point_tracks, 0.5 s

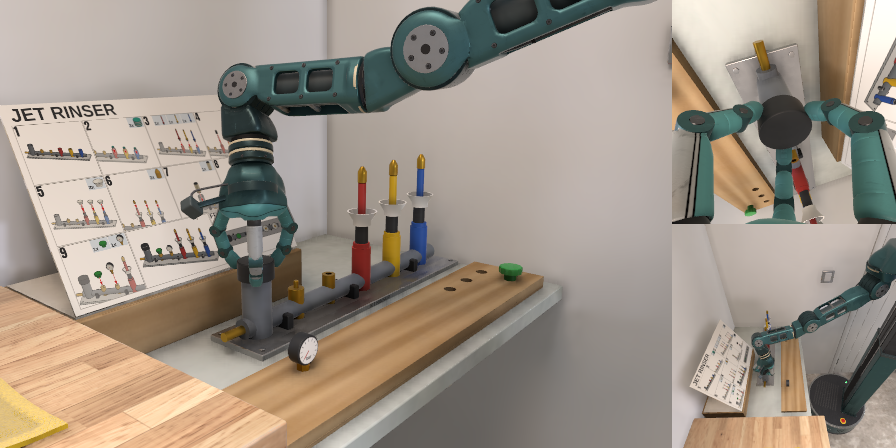R -116 58 916, -3 87 49, -14 -49 86, 48, tips 0 -32 151, 27 16 151, -28 16 152. Base. Camera 382, 0 -97 -25
0: (251.5, 188.6, 0.857)
1: (255.1, 276.7, 0.887)
2: (253.7, 251.0, 0.945)
3: (0.000, -0.032, 0.151)
4: (0.027, 0.016, 0.151)
5: (-0.028, 0.016, 0.152)
base: (0.000, 0.000, 0.000)

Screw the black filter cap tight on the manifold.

0: (234.6, 186.9, 0.864)
1: (240.8, 271.7, 0.899)
2: (266.1, 254.3, 0.934)
3: (0.000, -0.008, 0.141)
4: (-0.002, 0.000, 0.135)
5: (0.003, -0.003, 0.134)
